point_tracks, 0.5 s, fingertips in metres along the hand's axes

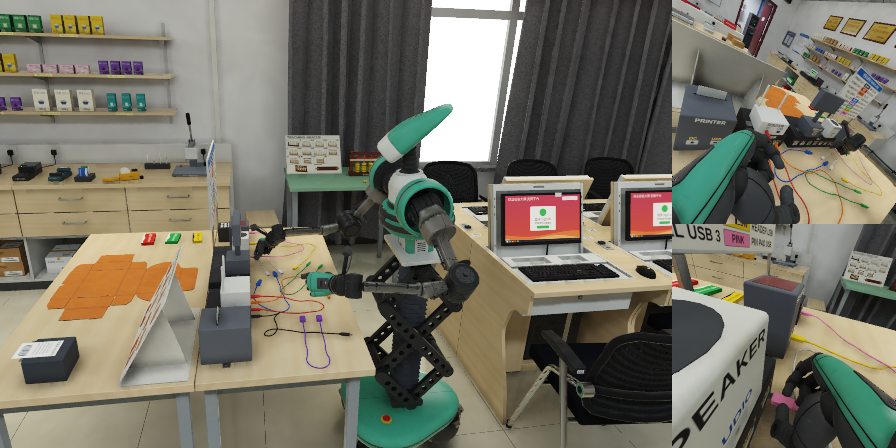R -363 153 2170, -48 83 29, -15 -40 90, 2, tips 18 35 106, 18 59 109, 7 44 65, -10 41 58, -21 41 52. L -56 175 1586, -2 6 100, 100 1 2, 12, tips 17 -28 106, 18 -66 108, 7 -44 74, -10 -40 66, -21 -39 59. Base. Camera 934, 3 -94 -35
0: (265.8, 235.2, 2.135)
1: (253.9, 258.3, 2.160)
2: (254.0, 256.0, 2.180)
3 thumb: (0.018, 0.035, 0.106)
4 index: (0.018, 0.059, 0.109)
5 middle: (0.007, 0.044, 0.065)
6 ring: (-0.010, 0.041, 0.058)
7 little: (-0.021, 0.041, 0.052)
10: (317.1, 278.2, 1.466)
11: (322.6, 276.4, 1.587)
12: (313.0, 276.3, 1.586)
13 thumb: (0.017, -0.028, 0.106)
14 index: (0.018, -0.066, 0.108)
15 middle: (0.007, -0.044, 0.074)
16 ring: (-0.010, -0.040, 0.066)
17 little: (-0.021, -0.039, 0.059)
base: (0.000, 0.000, 0.000)

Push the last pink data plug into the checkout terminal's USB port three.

0: (268.1, 235.1, 2.138)
1: (256.3, 258.1, 2.164)
2: (256.3, 256.0, 2.182)
3 thumb: (0.022, 0.061, 0.087)
4 index: (0.024, 0.032, 0.087)
5 middle: (0.007, 0.045, 0.063)
6 ring: (-0.011, 0.043, 0.055)
7 little: (-0.021, 0.041, 0.051)
10: (317.2, 278.2, 1.467)
11: (322.6, 276.3, 1.587)
12: (313.0, 276.2, 1.586)
14 index: (0.017, -0.067, 0.108)
15 middle: (0.007, -0.043, 0.074)
